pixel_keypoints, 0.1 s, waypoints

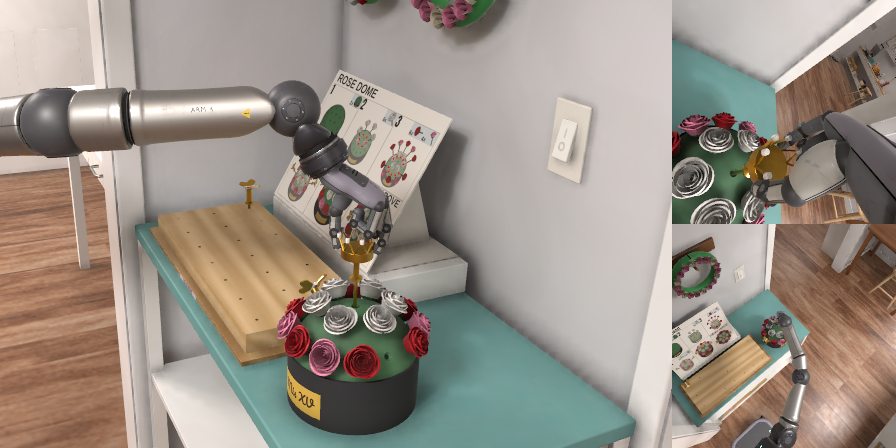R 32 27 1033, -6 92 39, 98 13 -15, 28, tips 13 9 105, 13 62 105, 5 38 53, -9 36 47. Base. Camera 1503, 3 -92 -39

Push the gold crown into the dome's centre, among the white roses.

R529411502511536502535540504t500514498i501486497m500500500r500499501 B500501500
